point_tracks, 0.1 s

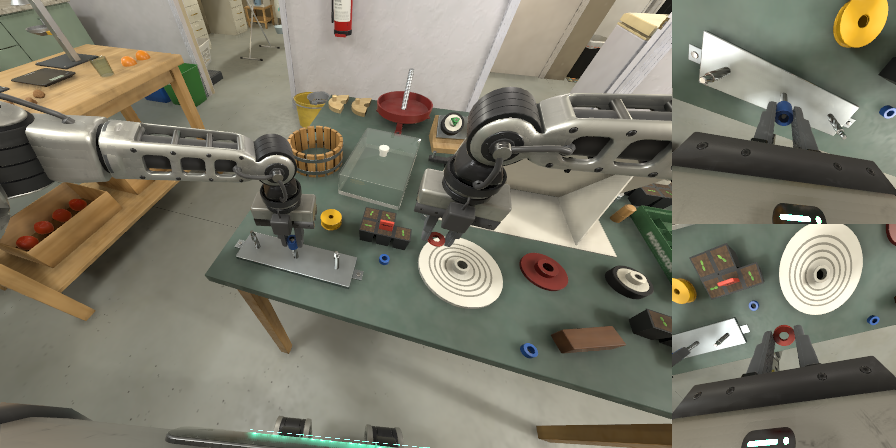R 177 20 427, 3 57 82, 95 25 -21, 28. L -94 36 536, 0 64 77, 100 6 -5, 22. Base. Camera 513, 0 -64 -77
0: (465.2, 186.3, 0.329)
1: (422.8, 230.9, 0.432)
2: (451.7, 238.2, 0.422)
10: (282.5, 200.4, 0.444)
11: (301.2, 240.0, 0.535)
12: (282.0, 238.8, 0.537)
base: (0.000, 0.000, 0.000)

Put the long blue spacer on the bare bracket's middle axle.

0: (465.2, 186.3, 0.329)
1: (431.1, 233.0, 0.430)
2: (443.0, 236.0, 0.425)
10: (285.0, 211.9, 0.466)
11: (297.8, 247.8, 0.558)
12: (288.9, 247.3, 0.559)
